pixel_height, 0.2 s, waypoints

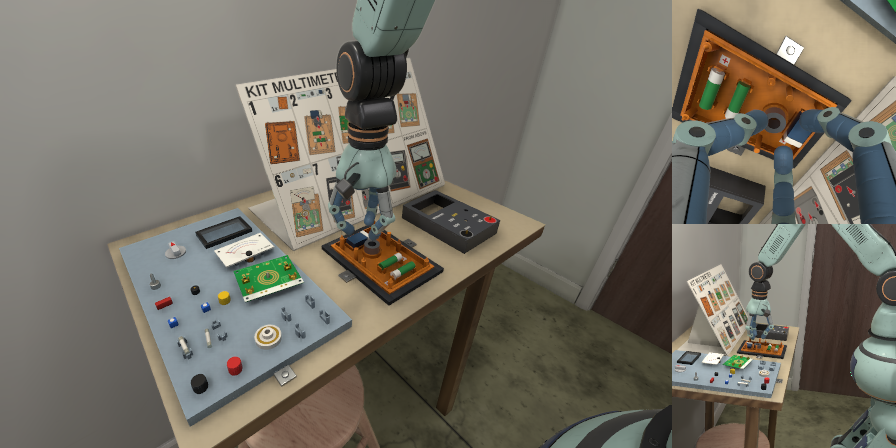R 44 344 513, -1 100 0, -60 0 80, 33, tips 0 -24 147, 21 12 147, -21 12 147. Camera 399, -1 55 83, 100 1 0

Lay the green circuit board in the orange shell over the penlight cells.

R362224057500500500501t500501500i500500500m500500500
